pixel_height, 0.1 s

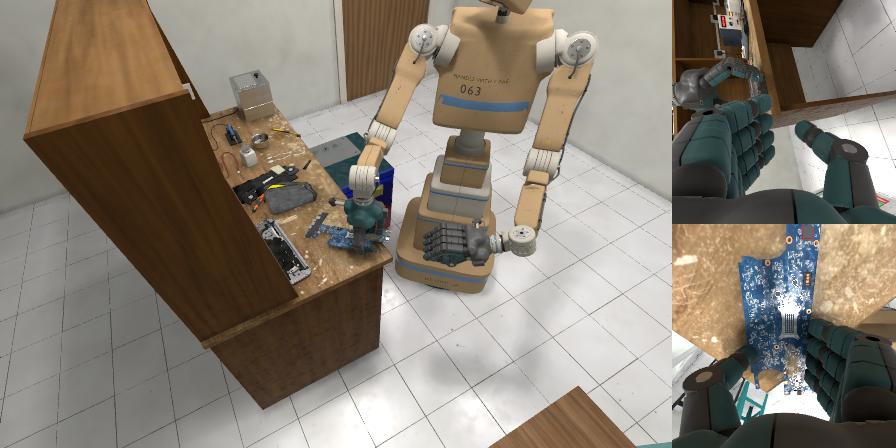R 32 923 764, 1 100 0, 33 0 95, 72, tips 0 -53 180, 43 45 184, 14 45 184, -14 45 184, -43 45 184. L 257 939 703, -92 35 17, 34 94 -6, 31, tips 0 30 180, 43 -27 183, 14 -27 183, -14 -27 183, -43 -27 183. Camera 953, -5 74 67, 100 7 0

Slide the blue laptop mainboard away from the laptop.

R363236031500500500499 L432250015500500500499t500499500i500500500m500500500r500500500l500500500
